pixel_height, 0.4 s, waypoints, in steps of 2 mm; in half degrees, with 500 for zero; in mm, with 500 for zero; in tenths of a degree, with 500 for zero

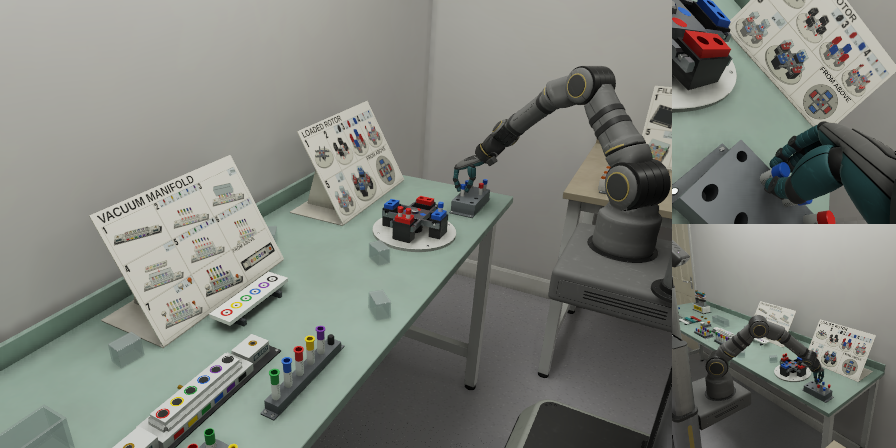R 385 660 1619, -1 100 0, -85 -1 52, 7, tips 12 28 105, 20 49 106, 5 46 106. Base. Camera 1523, -1 43 90, 100 1 0

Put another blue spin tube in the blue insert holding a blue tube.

R462184436500500500493t501507498i499497499m500499498 B500500500
